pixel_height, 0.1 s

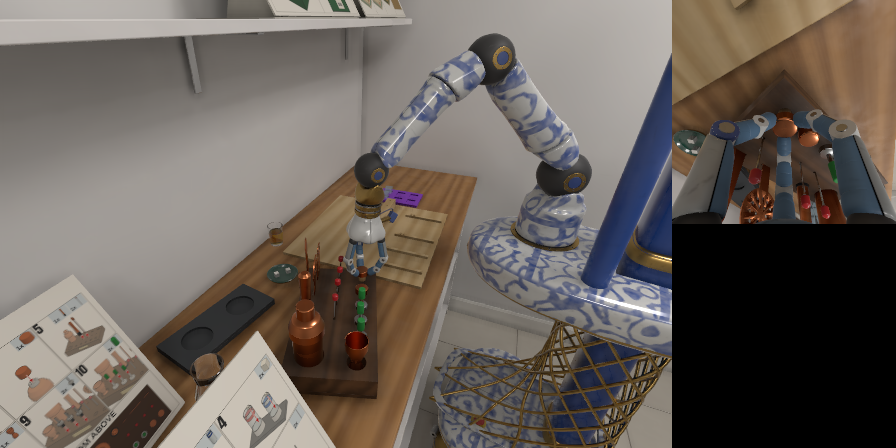R 59 530 716, -6 100 -4, 18 -3 -98, 24, tips 0 -19 147, 18 10 146, -18 10 147. Base. Camera 616, -1 49 87, 100 1 0

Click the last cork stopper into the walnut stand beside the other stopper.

R361269078500500500485t500518491i480488488m522486487 B500500500
